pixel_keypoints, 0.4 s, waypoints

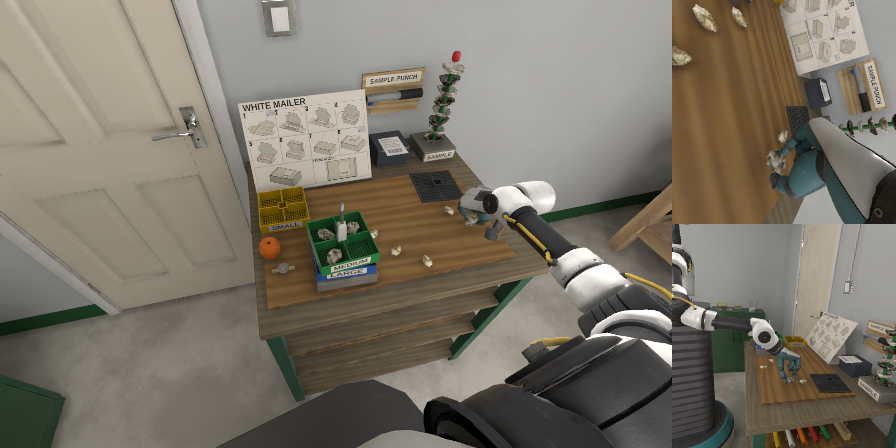R 387 -19 860, 29 40 87, -70 -53 48, 17, tips 15 23 124, 15 65 125, 6 43 67, -10 40 59, -21 40 54. Base. Head -24 49. Camera 694, 0 -65 -76

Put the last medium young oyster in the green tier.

R644442460642478469635472461t501509498i501492498m500500497r500501498l500501498 B500500500
